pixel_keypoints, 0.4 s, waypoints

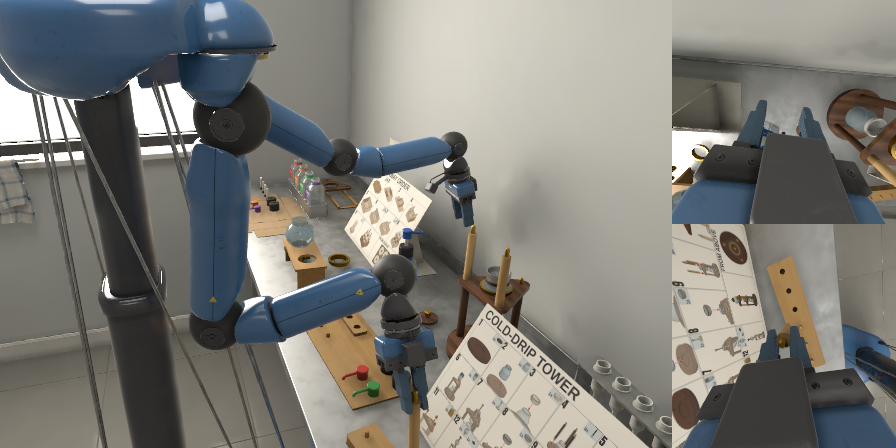R 135 309 884, 16 99 4, -95 17 -26, 19. L 368 -18 1470, 24 86 45, 21 40 -89, 48. Base. Camera 824, 1 -92 -40

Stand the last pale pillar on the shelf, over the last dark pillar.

R610591432645688426633696434 L620434500 B500500500
